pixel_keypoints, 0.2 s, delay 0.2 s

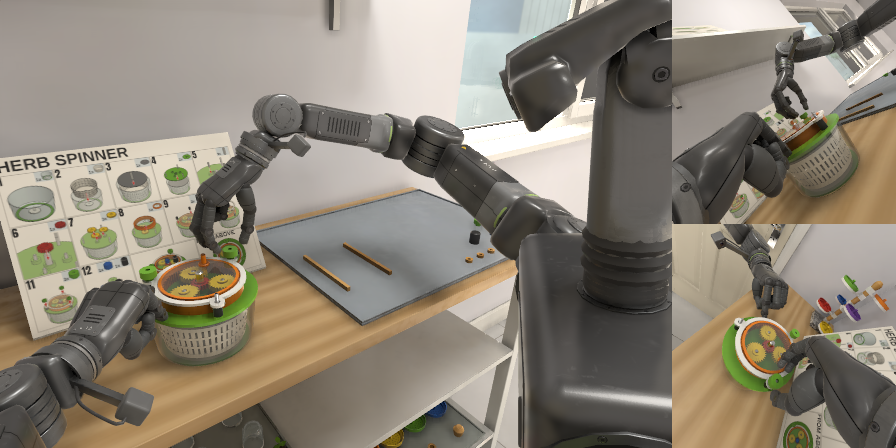R -178 28 728, -3 91 41, -81 22 -55, 36, tips 15 22 124, 24 72 125, 7 73 125, -10 40 65, -21 39 60. L -247 132 609, 10 28 95, -12 96 -27, 0, tips 21 -44 80, 17 -50 125, 6 -44 74, -10 -40 66, -22 -39 60. Base. Camera 467, 2 -91 -40

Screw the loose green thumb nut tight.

R389431508410527509376540505t500500500i500500500m500500500r500500500l501500500 L273631504322654503325632503t500500500i500501499m500500500r500499500l500500500 B500500500
